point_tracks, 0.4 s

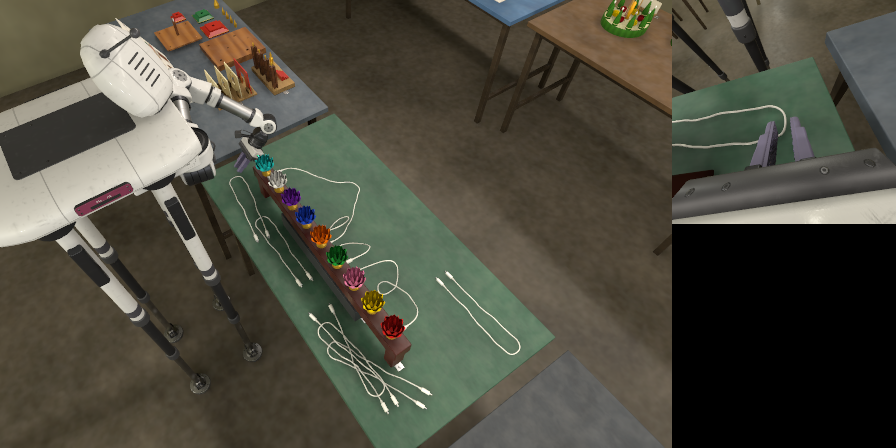R -396 -232 1875, -59 71 39, -51 -70 49, 20. Base. Camera 2248, -2 -57 -82
0: (253.4, 143.5, 1.828)
1: (240.0, 169.3, 1.865)
2: (236.1, 163.1, 1.885)
base: (0.000, 0.000, 0.000)

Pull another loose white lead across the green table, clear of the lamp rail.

0: (245.5, 144.4, 1.845)
1: (236.7, 172.7, 1.873)
2: (230.5, 167.8, 1.889)
